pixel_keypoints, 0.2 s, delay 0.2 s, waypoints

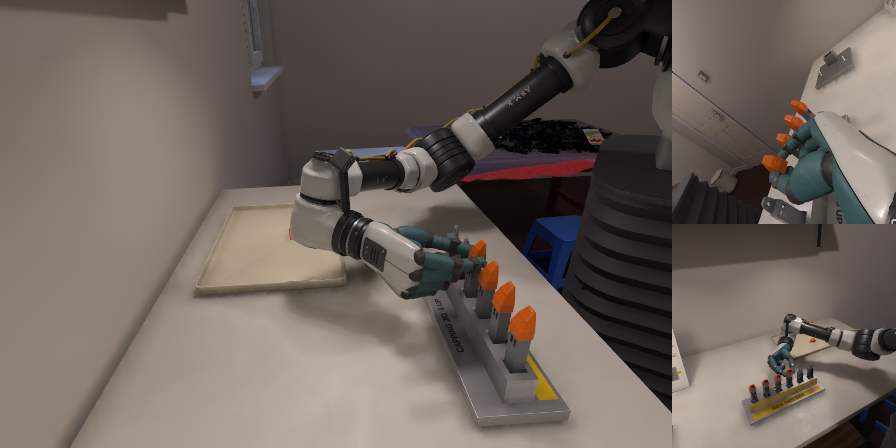R 171 42 493, 99 7 8, 4 44 -90, 6, tips 16 31 124, 16 61 125, 7 45 62, -10 43 56, -22 42 51. Base. Camera 366, -4 -90 -44

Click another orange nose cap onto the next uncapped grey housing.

R539550512629554506634566518t504532486i505471485m500500500r500500500l501499500 B500500500
